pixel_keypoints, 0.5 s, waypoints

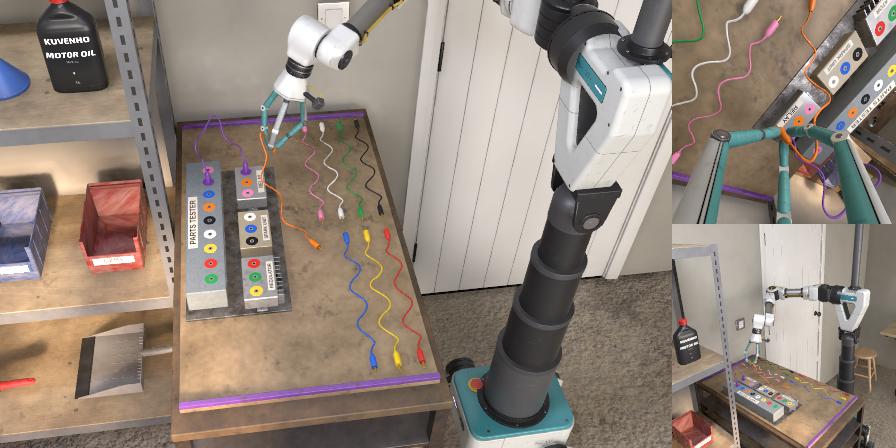R -154 -192 1749, -33 74 58, -89 -3 -46, 10, tips 0 -13 198, 9 5 198, -9 5 198. Base. Camera 1229, 2 -72 -70

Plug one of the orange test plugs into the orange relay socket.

R428354500414412498405410501t500508498i480493492m520494492 B500500500
